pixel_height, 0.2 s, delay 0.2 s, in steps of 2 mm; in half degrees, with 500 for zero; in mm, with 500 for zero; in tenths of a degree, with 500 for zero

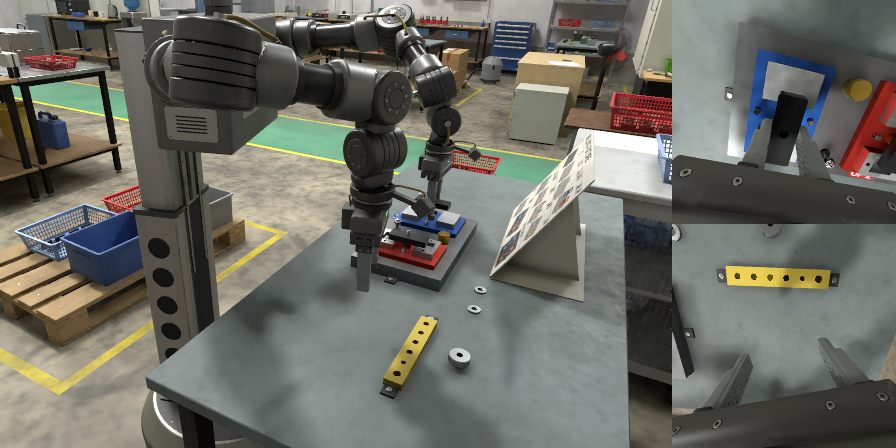R 66 421 696, 1 100 0, -22 0 -98, 80. L 263 476 1137, 0 100 0, -47 0 -88, 29. Base. Camera 1422, 1 44 90, 100 -3 0

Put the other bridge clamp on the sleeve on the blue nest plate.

R367268501 L432203468500500500471 B500500500
